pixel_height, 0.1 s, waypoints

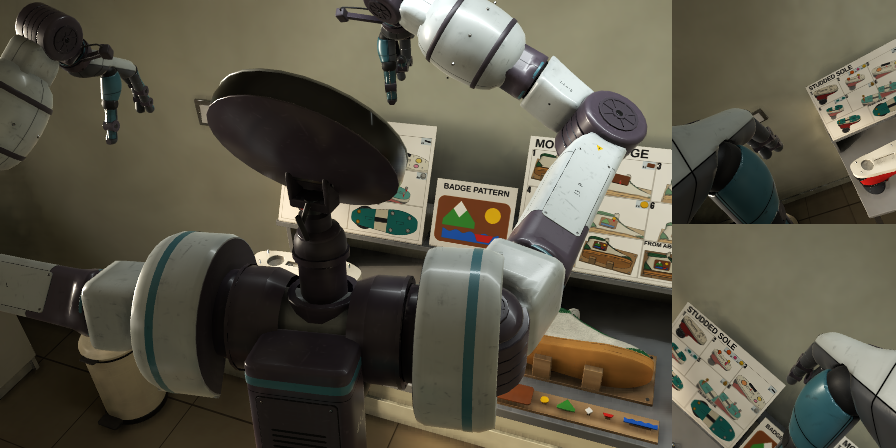R 75 554 1347, 0 100 0, 23 0 97, 74, tips 22 -9 153, 21 117 156, 8 54 93. L -479 534 1241, 0 100 0, -24 0 -97, 119, tips 21 14 152, 30 -130 154, 6 -130 154. Base. Camera 1216, -6 56 83, 99 10 0

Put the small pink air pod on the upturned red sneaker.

R398103615500501500488t500510500i500493499m500499500 L128118683500500500500 B500500500
